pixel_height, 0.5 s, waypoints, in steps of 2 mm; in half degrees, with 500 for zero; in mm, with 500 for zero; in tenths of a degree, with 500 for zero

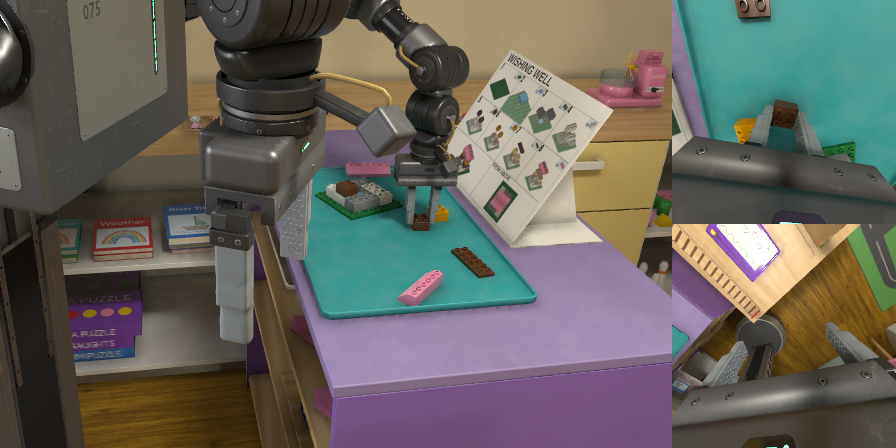R -34 287 479, 0 100 0, -26 0 -96, 110. L 195 630 1306, 0 100 0, -99 0 -11, 31. Base. Camera 1437, 2 45 89, 100 -5 0

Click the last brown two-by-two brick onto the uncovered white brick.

L419205414500500501490 B500500500
